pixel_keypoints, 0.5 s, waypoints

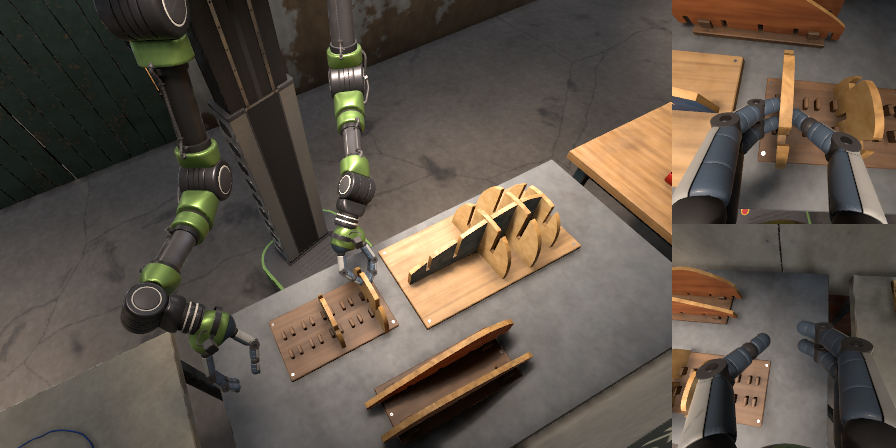R -186 305 775, 49 84 23, -80 54 -26, 29, tips 0 -24 146, 12 22 147, -12 22 147. L 73 141 1009, 38 90 20, -90 41 -16, 7, tips 0 13 145, 12 -11 147, -12 -11 147. Base. Camera 1044, -11 -55 -83

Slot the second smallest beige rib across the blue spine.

R374654499419710501396737499t500500500i500500500m500500500 L510508475524573477530568475t500478489i500519491m500517492 B500500500
